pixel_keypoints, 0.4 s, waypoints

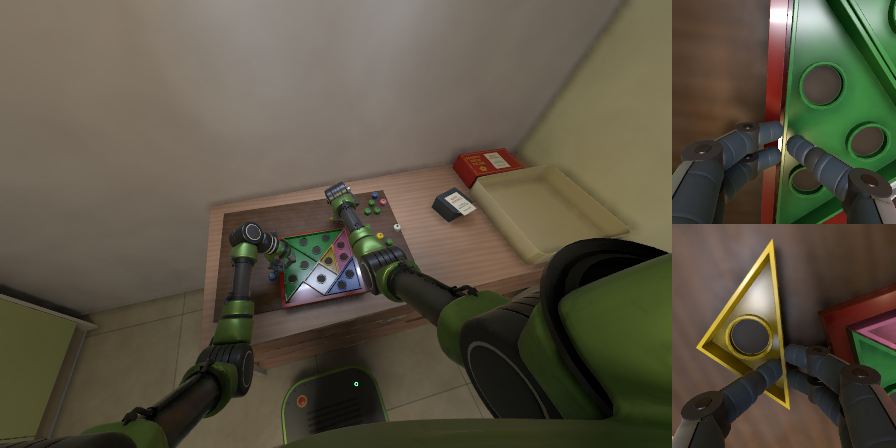R 11 -23 1056, 0 60 80, -7 80 -60, 0, tips 0 -9 146, 12 8 147, -12 8 147. L -198 159 906, 0 59 81, 98 -15 11, 3, tips 0 11 145, 12 -9 146, -12 -9 146. Base. Camera 868, 0 -60 -80

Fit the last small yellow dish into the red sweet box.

R502463500502489497501492503t500526483i500479488m500479488 L440537501451561501443563500t500501499i500496500m500496500 B500500500
